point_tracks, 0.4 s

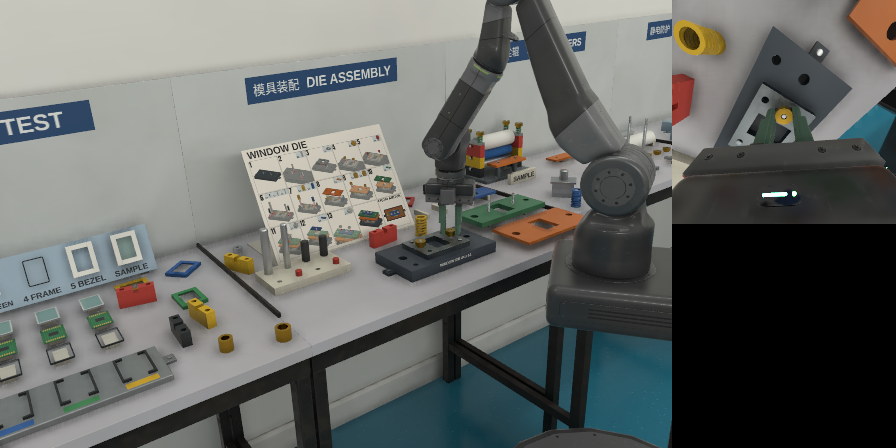R 278 12 1435, 7 93 36, 94 6 -34, 23. Base. Camera 600, -7 -93 -35
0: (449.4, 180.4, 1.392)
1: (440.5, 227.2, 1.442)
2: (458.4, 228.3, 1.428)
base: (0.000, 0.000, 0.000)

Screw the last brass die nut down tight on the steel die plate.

0: (449.2, 180.6, 1.392)
1: (447.2, 226.7, 1.444)
2: (451.6, 229.3, 1.426)
